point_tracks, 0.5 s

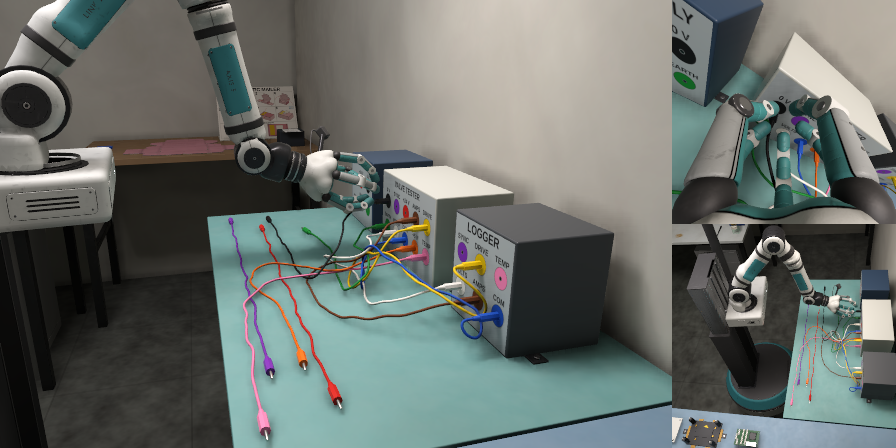R 68 -72 1116, 92 25 31, 13 55 -82, 32, tips 0 -24 146, 23 -7 147, 13 19 146, -16 20 147, -25 -8 147. Base. Camera 393, -1 -96 -29
0: (314.4, 172.2, 1.079)
1: (365.4, 182.2, 1.138)
2: (369.9, 194.8, 1.095)
3: (0.000, -0.024, 0.146)
4: (0.023, -0.007, 0.147)
5: (0.013, 0.019, 0.146)
6: (-0.016, 0.020, 0.147)
7: (-0.025, -0.008, 0.147)
base: (0.000, 0.000, 0.000)

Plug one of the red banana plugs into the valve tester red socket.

0: (304.3, 161.7, 0.983)
1: (359.0, 186.1, 1.035)
2: (356.1, 202.8, 0.997)
4: (0.023, -0.008, 0.147)
5: (0.014, 0.020, 0.147)
6: (-0.014, 0.019, 0.146)
7: (-0.023, -0.008, 0.146)
